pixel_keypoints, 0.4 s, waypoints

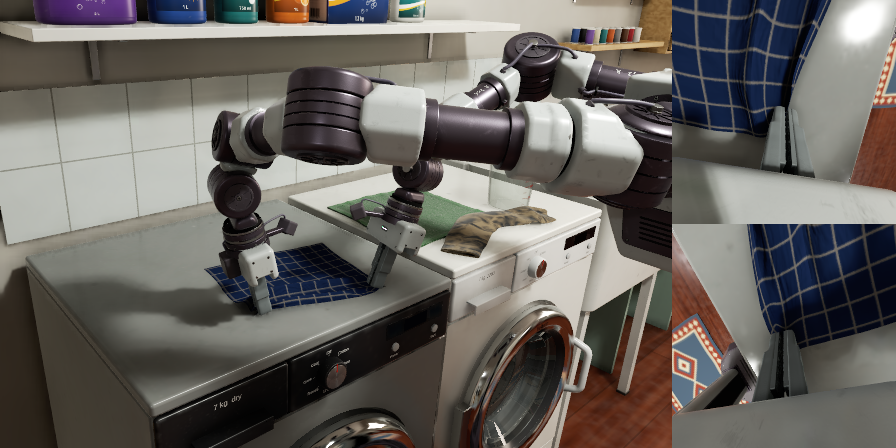R 67 117 1067, -34 92 18, -46 -33 82, 3. L -118 148 976, 15 88 45, 47 34 -82, 2. Camera 1345, 3 -93 -36

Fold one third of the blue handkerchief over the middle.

R560503503541600502532589506 L413540501431636502427629498
